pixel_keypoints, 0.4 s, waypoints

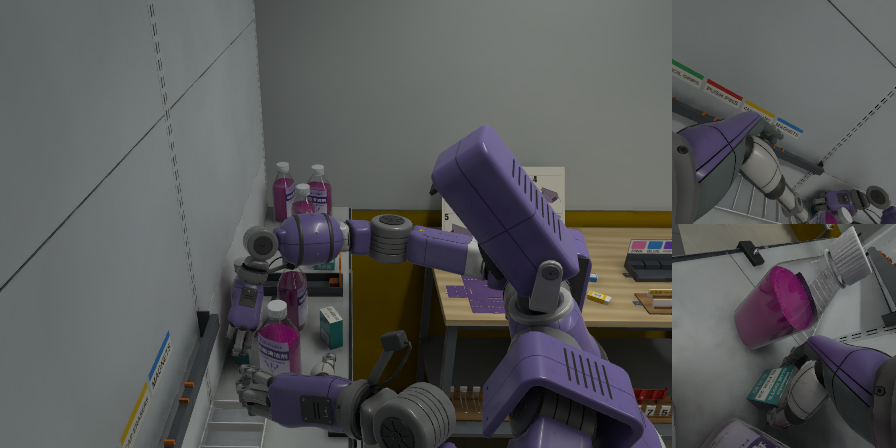R -208 251 1256, -31 71 63, -1 66 -75, 57, tips 15 10 125, 24 82 126, 6 81 125, -10 40 64. L -65 194 767, -24 -8 97, 97 -12 23, 96, tips 15 12 123, 21 -106 124, 4 -106 125, -13 -107 122. Base. Camera 873, -1 -88 -48

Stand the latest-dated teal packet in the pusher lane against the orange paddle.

R418611496407644491404677501t501511499i500492499m500493499r500500496 L468762500 B500500500
